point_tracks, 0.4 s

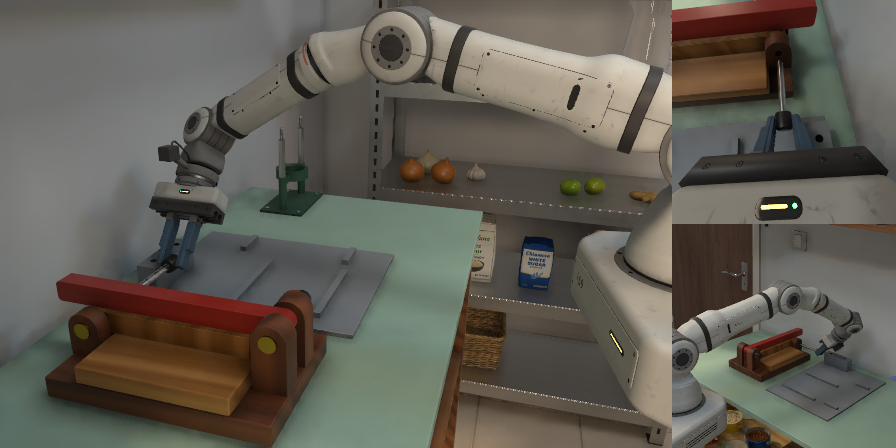R -257 56 975, -20 94 -29, -95 -12 28, 23. Base. Camera 489, 1 -93 -37
0: (192.5, 188.7, 1.010)
1: (184.1, 260.5, 0.969)
2: (160.2, 256.8, 0.981)
base: (0.000, 0.000, 0.000)

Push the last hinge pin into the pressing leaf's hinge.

0: (185.7, 193.0, 0.990)
1: (173.7, 266.0, 0.950)
2: (156.3, 263.3, 0.959)
